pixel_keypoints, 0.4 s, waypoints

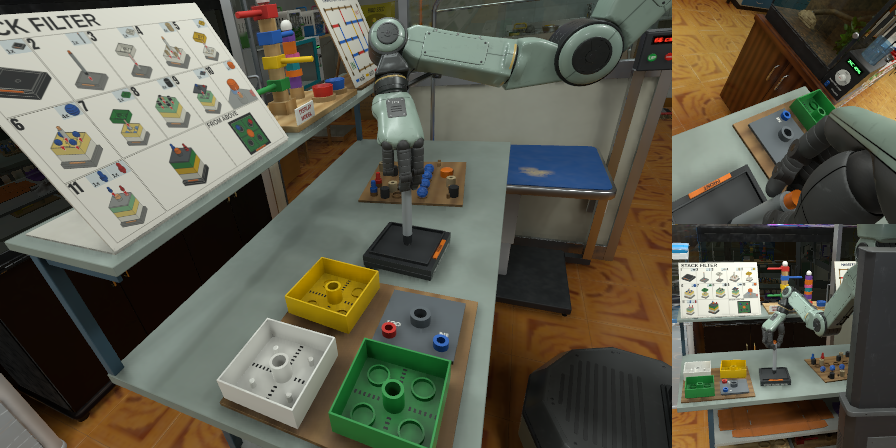R 142 -90 729, 12 81 58, -1 58 -81, 12, tips 20 39 148, 31 68 150, 8 72 149, -13 49 78. Base. Camera 494, -12 -86 -50

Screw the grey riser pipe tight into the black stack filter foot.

R568345501569428494570436508t500507499i499496498m499496499r500500496
